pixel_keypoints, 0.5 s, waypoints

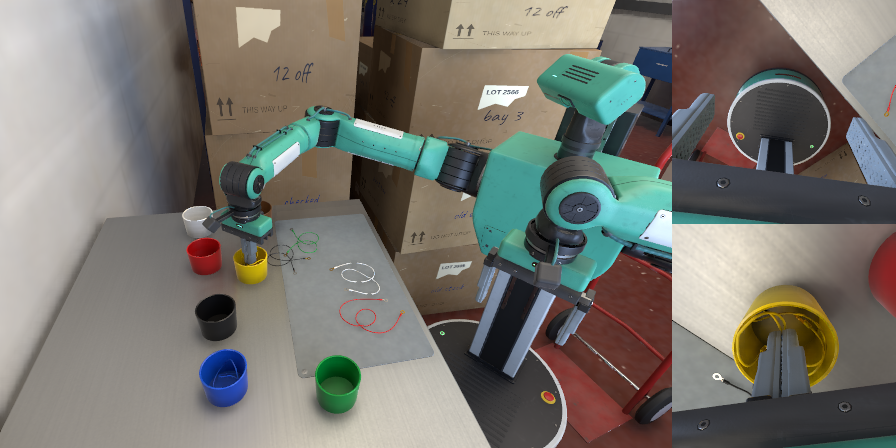R -206 81 911, -5 83 56, -89 -28 35, 0. L 278 134 571, -4 83 56, -75 -39 53, 110. Camera 641, 4 -83 -56

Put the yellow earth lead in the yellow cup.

R412503520420568513411559523 L710538500641600500728666500
